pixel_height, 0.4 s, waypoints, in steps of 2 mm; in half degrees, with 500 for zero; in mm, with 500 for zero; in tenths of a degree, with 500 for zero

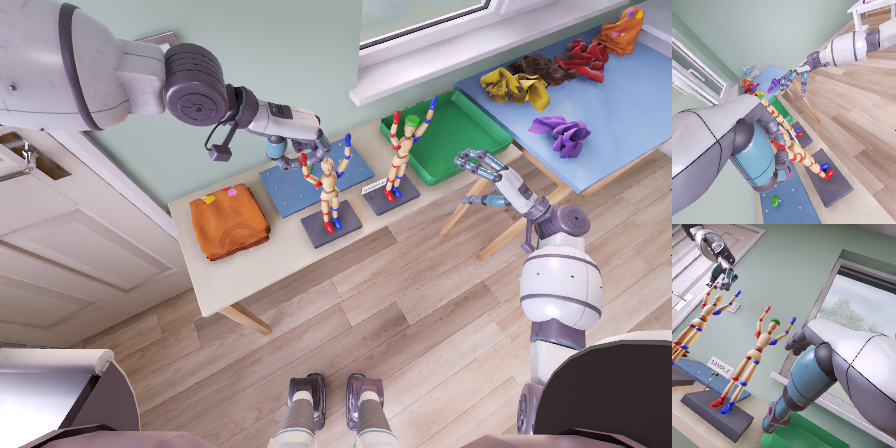R 357 618 470, -66 50 56, -38 -87 33, 119, tips 21 -14 152, 30 130 154, 6 130 154. L -65 463 397, 10 99 7, -94 11 -33, 0, tips 24 -43 132, 27 -69 134, 9 -56 79. Base. Camera 1511, 0 88 47, 100 0 0

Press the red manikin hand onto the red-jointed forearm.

R463180446t500500500i500500500m500500500 L304165522500500500501t502488496i502511495m500500500 B500500500
